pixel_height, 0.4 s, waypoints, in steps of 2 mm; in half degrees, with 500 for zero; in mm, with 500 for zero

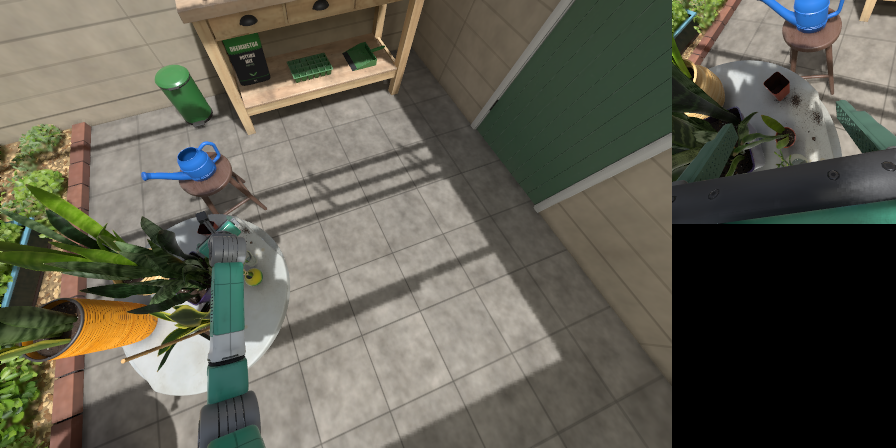R -390 686 237, -57 69 45, 62 0 78, 110. Camera 1522, 0 93 36, 100 0 0

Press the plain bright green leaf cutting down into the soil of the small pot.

R218239414487525487500
